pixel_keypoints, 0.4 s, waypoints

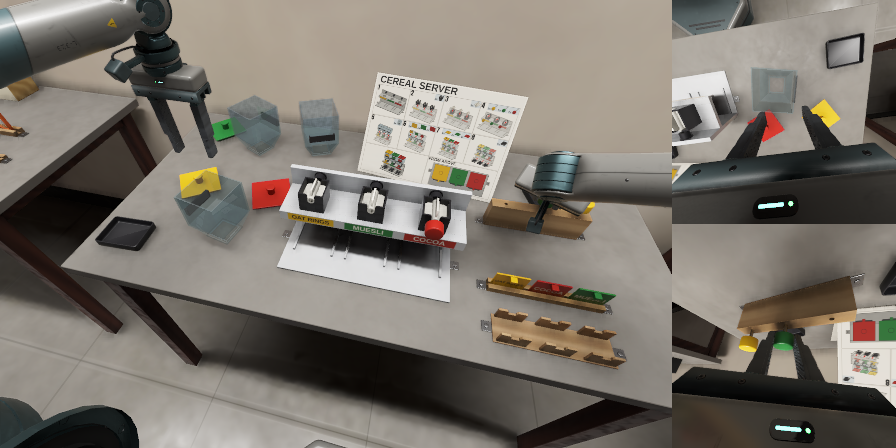R 500 -57 769, 49 8 87, -72 -52 46, 35. L -299 -162 688, 0 66 75, -97 -18 15, 66. Base. Camera 641, 0 -66 -75

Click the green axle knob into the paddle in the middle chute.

R719438473724459480704446474 L338304500 B500500500
